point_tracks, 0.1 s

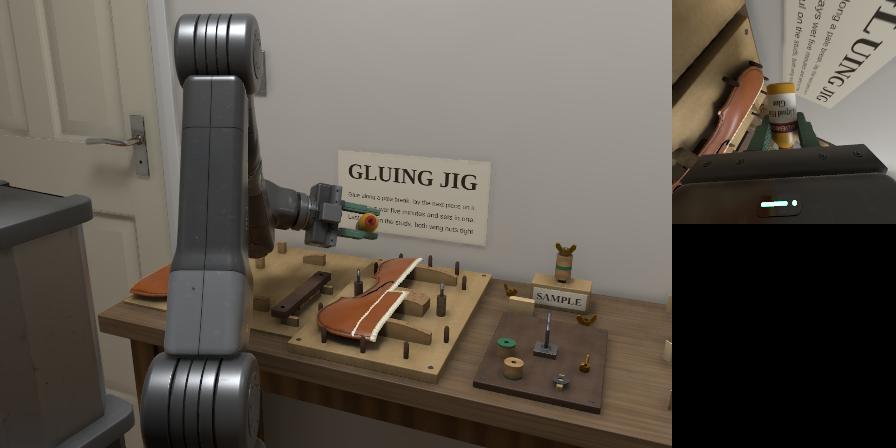R 66 0 1210, 93 16 33, 11 -98 16, 34. Base. Camera 507, -1 -95 -31
0: (310.1, 212.7, 1.171)
1: (368.8, 237.3, 1.206)
2: (371.7, 209.2, 1.215)
base: (0.000, 0.000, 0.000)

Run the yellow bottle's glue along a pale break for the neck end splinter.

0: (303.4, 216.7, 1.186)
1: (362.4, 235.2, 1.226)
2: (358.7, 213.0, 1.250)
